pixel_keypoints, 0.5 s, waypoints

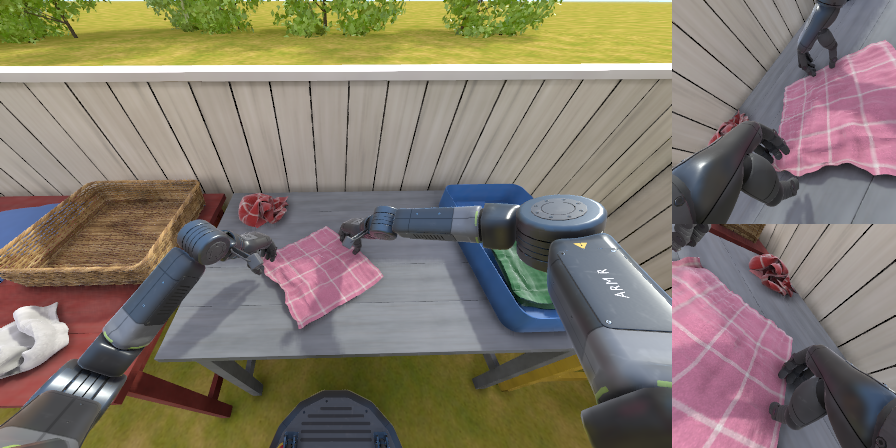R 47 74 751, -2 68 73, -57 -61 55, 36, tips 15 21 124, 21 72 126, 4 72 125, -12 73 121, -28 75 109. L -203 114 640, -2 72 70, -42 63 -65, 36, tips 15 -21 124, 21 -72 126, 4 -73 125, -13 -73 122, -28 -74 109. Base. Head 0 43. Camera 1383, 0 -70 -71

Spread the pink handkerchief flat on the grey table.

R515495502517539506509525499t500501500i500499500m500500500r500500500l500500500 L429519491435573493441548497t500500500i500500500m500500500r500500500l500500500 B500500500
